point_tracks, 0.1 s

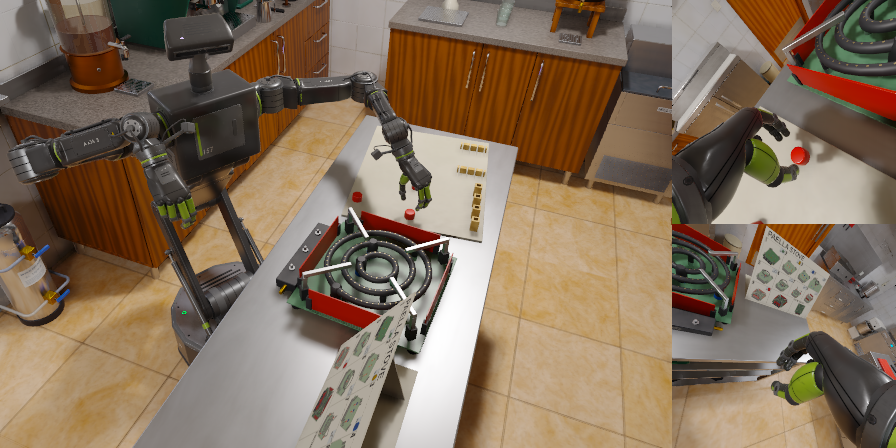R -357 -15 1196, -3 76 65, 63 52 -58, 24, tips 15 28 125, 23 66 125, 6 66 125, -10 40 66, -22 39 59. L 233 -69 1581, -2 76 65, -71 -47 52, 46, tips 15 -16 124, 24 -77 125, 6 -77 126, -10 -40 66, -21 -39 60. Base. Camera 1948, 3 -76 -65
0: (172.8, 174.5, 1.117)
1: (177.7, 211.9, 1.208)
2: (186.2, 221.5, 1.183)
3: (0.015, 0.028, 0.125)
4: (0.023, 0.066, 0.125)
5: (0.006, 0.066, 0.125)
6: (-0.010, 0.040, 0.066)
7: (-0.022, 0.039, 0.059)
10: (415.6, 168.3, 1.503)
11: (402.4, 195.8, 1.598)
12: (419.2, 205.4, 1.564)
13: (0.015, -0.016, 0.124)
14: (0.024, -0.077, 0.125)
15: (0.006, -0.077, 0.126)
16: (-0.010, -0.040, 0.066)
17: (-0.021, -0.039, 0.060)
base: (0.000, 0.000, 0.000)

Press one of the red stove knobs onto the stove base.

0: (172.9, 174.5, 1.117)
1: (177.7, 211.9, 1.208)
2: (186.3, 221.6, 1.183)
3: (0.014, 0.027, 0.125)
7: (-0.021, 0.039, 0.059)
10: (415.1, 171.4, 1.510)
11: (402.0, 198.6, 1.606)
12: (418.7, 208.2, 1.571)
17: (-0.021, -0.039, 0.059)
